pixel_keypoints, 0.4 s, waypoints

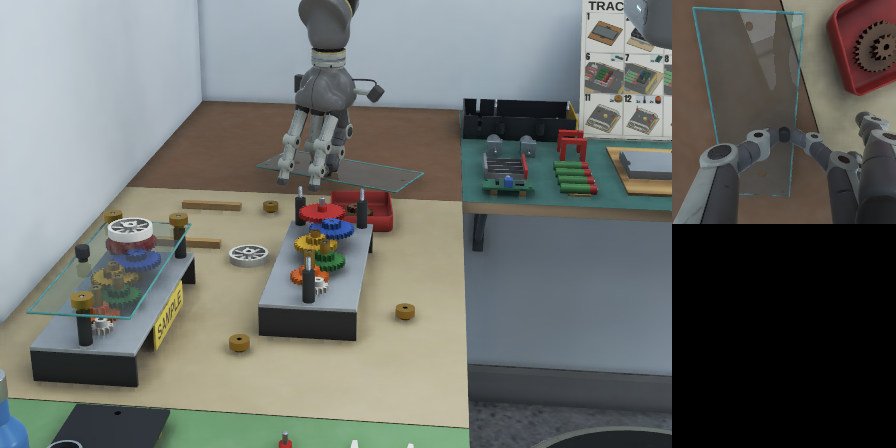R -15 -109 1769, -1 93 37, -48 32 -82, 10, tips 0 -18 175, 30 101 174, 0 16 177, -30 101 173. Base. Camera 603, 1 -93 -37

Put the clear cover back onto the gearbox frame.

R489264472493364470486368476t500526487i500494502m500461477r500494502 B500500500
